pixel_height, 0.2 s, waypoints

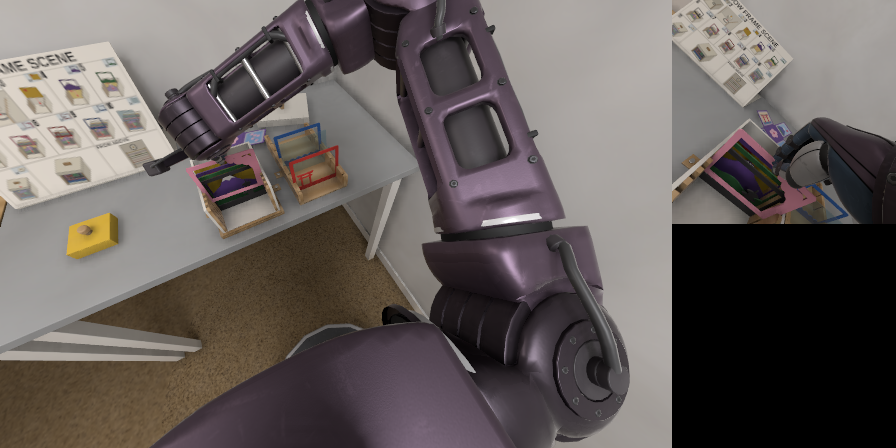R -240 322 357, -9 97 21, -48 -22 85, 0, tips 13 35 103, 20 43 105, 5 43 105, -8 36 47, -18 35 43. Base. Camera 501, 0 85 52, 100 0 0

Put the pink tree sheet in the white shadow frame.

R225172139501500498500t506536476i494478487m498480487r500499500l500500500 B500500500
